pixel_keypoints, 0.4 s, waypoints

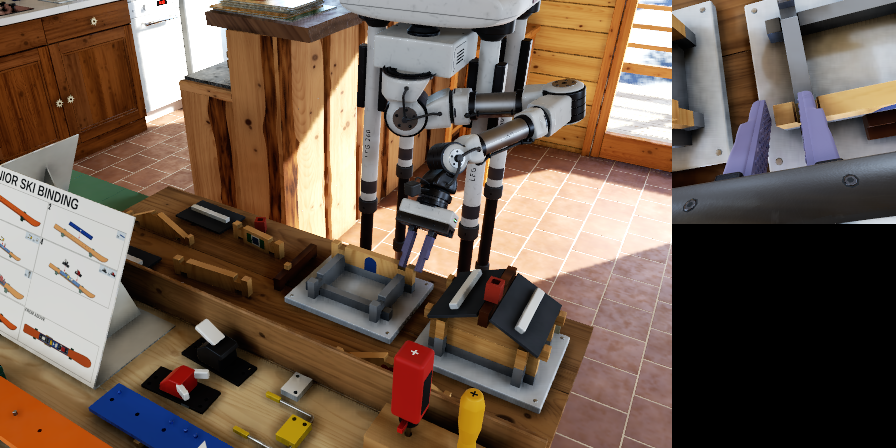R 150 79 1191, -33 94 -7, -85 -26 45, 23. Base. Camera 750, 0 -86 -52

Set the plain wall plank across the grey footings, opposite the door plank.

R590456489582546489562538488
